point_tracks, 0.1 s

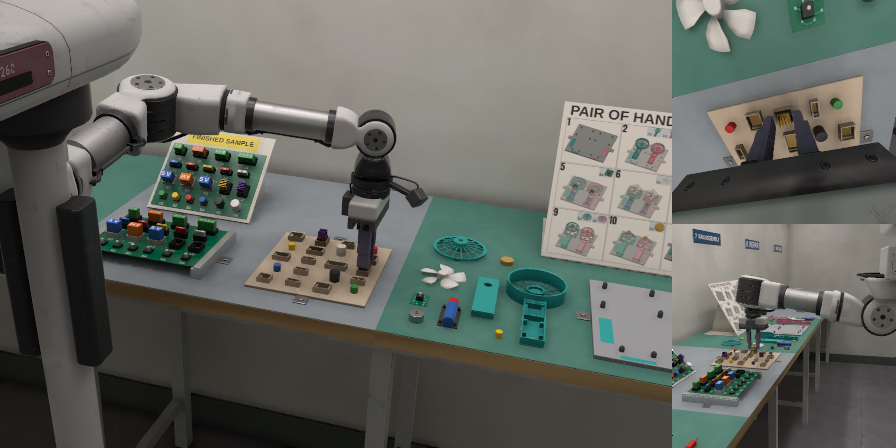R 51 57 1303, -6 91 41, -28 38 -88, 25. Camera 1427, 5 -91 -41
0: (369.7, 191.7, 1.253)
1: (367.7, 250.3, 1.323)
2: (361.5, 261.2, 1.283)

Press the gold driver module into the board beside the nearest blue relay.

0: (369.6, 193.2, 1.254)
1: (367.5, 251.6, 1.324)
2: (361.5, 262.5, 1.284)
